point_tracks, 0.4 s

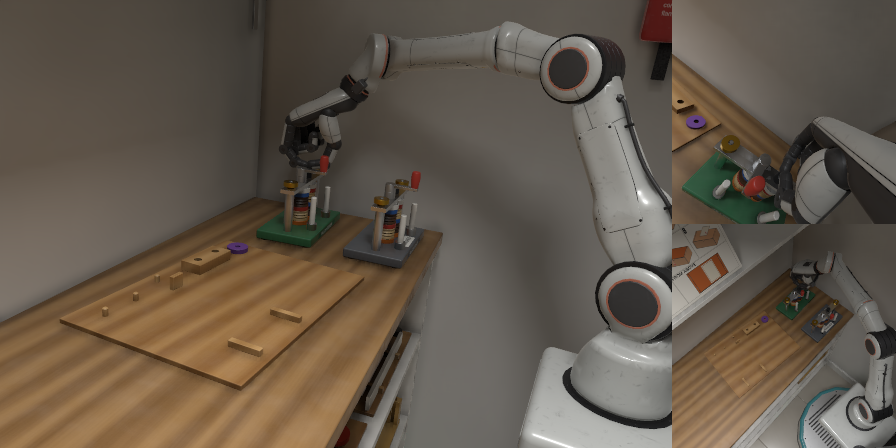R -64 -114 1258, -10 94 31, -96 -18 23, 0, tips 22 58 152, 28 71 154, 9 63 91, -14 60 81, -31 59 73. Base. Camera 1276, 9 -95 -31
0: (310.7, 116.0, 1.220)
1: (310.3, 171.6, 1.256)
2: (301.7, 170.2, 1.260)
3: (0.022, 0.058, 0.152)
4: (0.028, 0.071, 0.154)
5: (0.009, 0.063, 0.091)
6: (-0.014, 0.060, 0.081)
7: (-0.031, 0.059, 0.073)
base: (0.000, 0.000, 0.000)

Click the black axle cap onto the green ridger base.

0: (310.7, 120.4, 1.225)
1: (311.2, 175.8, 1.260)
2: (302.4, 174.4, 1.265)
3: (0.026, 0.071, 0.147)
4: (0.030, 0.060, 0.148)
5: (0.009, 0.064, 0.089)
6: (-0.015, 0.062, 0.079)
